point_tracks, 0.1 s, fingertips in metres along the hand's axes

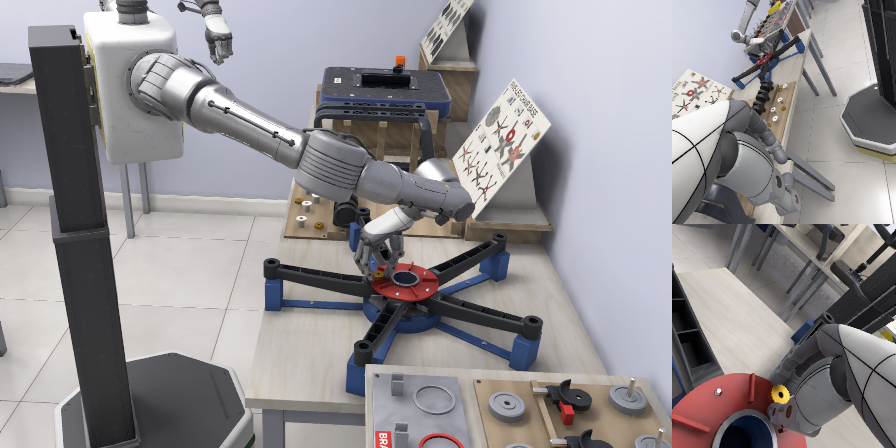R 93 105 1433, -4 89 46, -99 4 -16, 17, tips 16 33 134, 26 67 135, 7 66 135, -11 47 60. L -379 -515 2119, -4 89 46, -54 -40 74, 4, tips 17 -36 122, 19 -66 124, 7 -47 80, -11 -43 71. Base. Camera 1620, 4 -89 -46
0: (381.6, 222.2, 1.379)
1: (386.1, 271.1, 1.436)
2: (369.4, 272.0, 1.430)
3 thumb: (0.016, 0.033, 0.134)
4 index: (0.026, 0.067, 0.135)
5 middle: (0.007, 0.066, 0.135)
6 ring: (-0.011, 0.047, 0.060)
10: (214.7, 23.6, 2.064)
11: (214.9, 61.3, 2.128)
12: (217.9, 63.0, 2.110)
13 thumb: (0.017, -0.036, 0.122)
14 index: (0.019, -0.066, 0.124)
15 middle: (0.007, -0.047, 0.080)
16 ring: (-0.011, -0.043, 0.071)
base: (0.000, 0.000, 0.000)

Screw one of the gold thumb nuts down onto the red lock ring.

0: (381.7, 222.9, 1.377)
1: (383.0, 273.3, 1.428)
2: (373.3, 271.3, 1.435)
3 thumb: (0.016, 0.046, 0.131)
4 index: (0.025, 0.061, 0.133)
5 middle: (0.006, 0.061, 0.133)
6 ring: (-0.011, 0.046, 0.060)
10: (214.6, 23.6, 2.064)
11: (214.9, 61.3, 2.128)
12: (217.8, 62.9, 2.110)
14 index: (0.018, -0.065, 0.124)
